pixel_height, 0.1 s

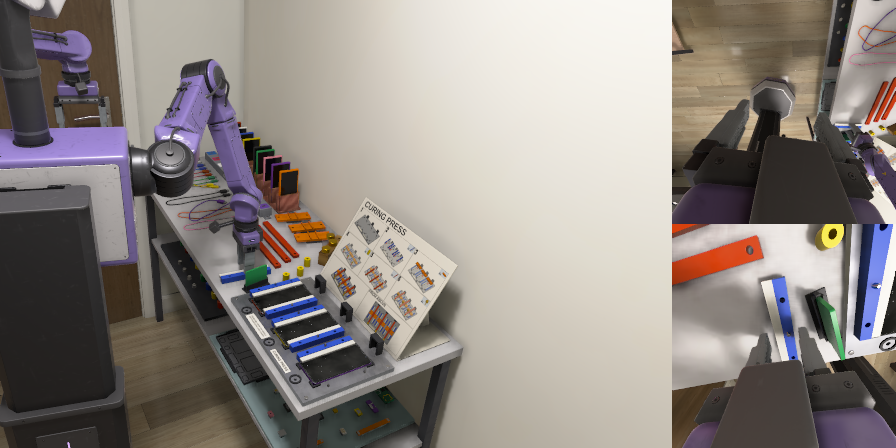R -186 893 1348, 0 100 0, 46 0 -89, 41. L -645 549 1445, 0 100 0, 95 0 32, 94. Base. Camera 923, 4 48 88, 100 -9 0

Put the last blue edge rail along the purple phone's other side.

R245269010 L083126374 B500500500
